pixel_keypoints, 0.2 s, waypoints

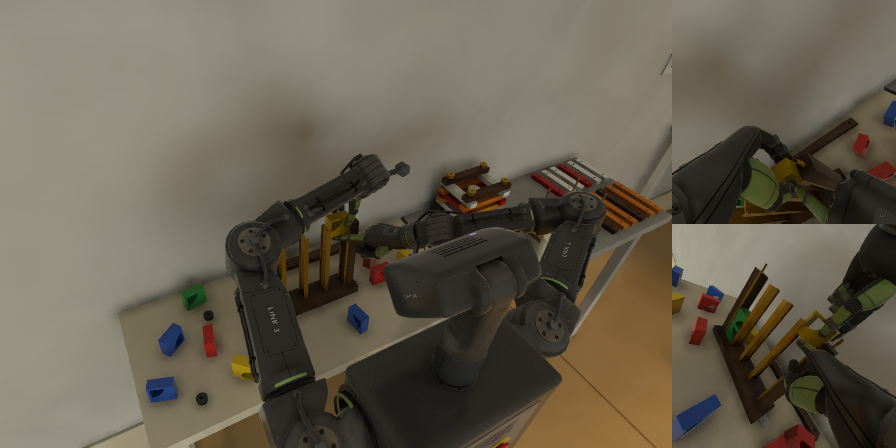R 80 94 1142, -29 64 71, -86 -50 10, 0, tips 28 84 87, 25 146 94, 6 40 64, -10 38 59, -21 38 54. L 18 -16 1101, -6 76 64, 49 58 -65, 25, tips 15 -27 124, 24 -67 125, 7 -68 125, -10 -43 56, -22 -42 51. Base. Camera 1736, 5 -75 -66

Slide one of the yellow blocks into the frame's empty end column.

R547508500534555500527549500t500499501i500503495m500499501r500500501l500500500 L510427500512499496500478504t500508500i500493500m500493500r500502504l500501503 B500500500
